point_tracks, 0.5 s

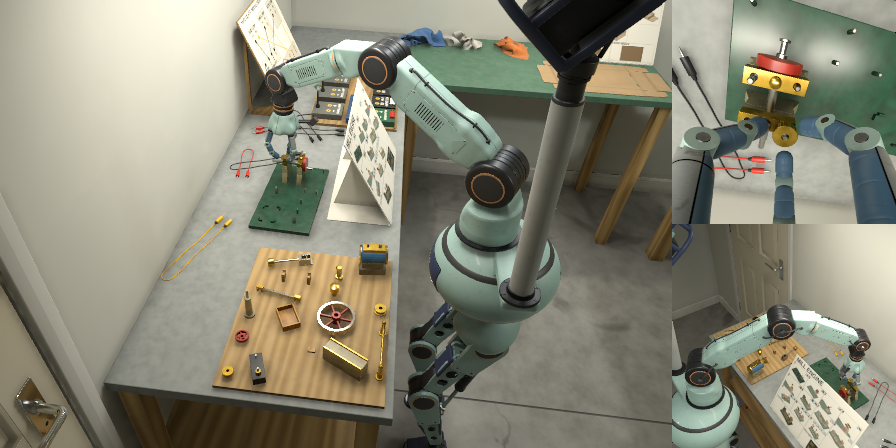R -159 -217 1611, -4 76 65, -43 57 -70, 34, tips 0 -25 147, 22 12 146, -21 13 147. Base. Camera 1853, 3 -76 -65
0: (282.9, 119.0, 1.533)
1: (288.3, 149.2, 1.629)
2: (279.7, 157.5, 1.592)
3: (0.000, -0.025, 0.147)
4: (0.022, 0.012, 0.146)
5: (-0.021, 0.013, 0.147)
base: (0.000, 0.000, 0.000)

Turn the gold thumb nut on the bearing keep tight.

0: (283.2, 119.0, 1.533)
1: (280.7, 149.2, 1.628)
2: (288.1, 157.6, 1.593)
3: (0.000, -0.025, 0.146)
4: (0.022, 0.012, 0.147)
5: (-0.022, 0.012, 0.146)
